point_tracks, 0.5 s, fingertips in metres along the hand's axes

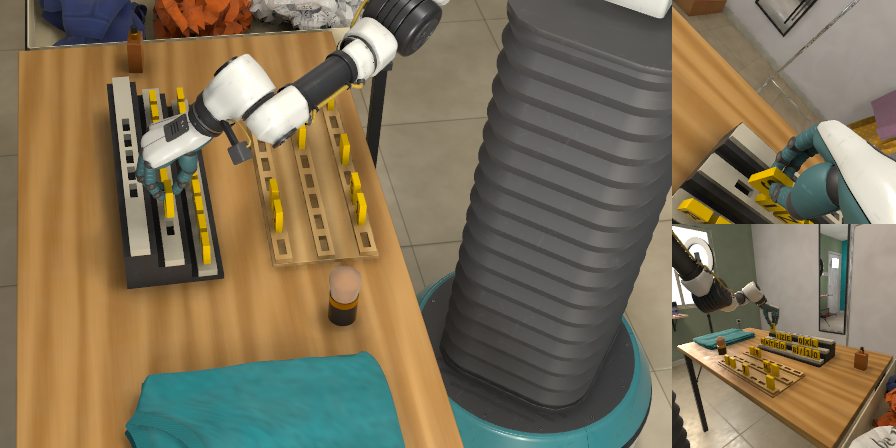R -254 -54 1696, -12 60 79, -97 11 -23, 6, tips 15 37 124, 24 58 125, 7 58 125, -10 43 56, -22 41 51. Base. Camera 1322, 6 -70 -71
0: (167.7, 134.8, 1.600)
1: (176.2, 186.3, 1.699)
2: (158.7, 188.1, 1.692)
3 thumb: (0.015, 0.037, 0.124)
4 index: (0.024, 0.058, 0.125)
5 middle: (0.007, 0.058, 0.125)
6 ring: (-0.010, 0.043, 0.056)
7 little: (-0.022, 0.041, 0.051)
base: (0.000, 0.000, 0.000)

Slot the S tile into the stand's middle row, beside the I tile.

0: (169.5, 150.2, 1.622)
1: (175.3, 200.3, 1.719)
2: (162.3, 201.7, 1.714)
3 thumb: (0.016, 0.049, 0.120)
4 index: (0.023, 0.053, 0.123)
5 middle: (0.006, 0.052, 0.122)
7 little: (-0.021, 0.041, 0.051)
